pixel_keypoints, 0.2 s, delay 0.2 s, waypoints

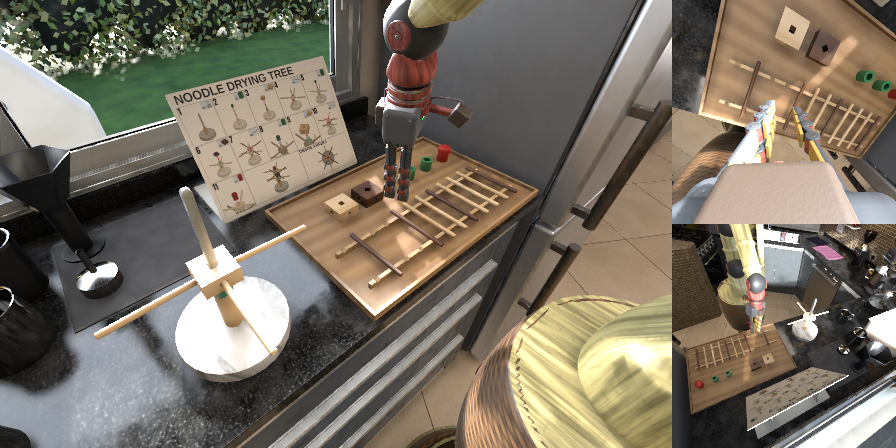R 122 -77 645, 7 64 77, 42 -72 56, 28. Camera 536, -1 -75 -67

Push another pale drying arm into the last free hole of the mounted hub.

R585374575575456571587435559
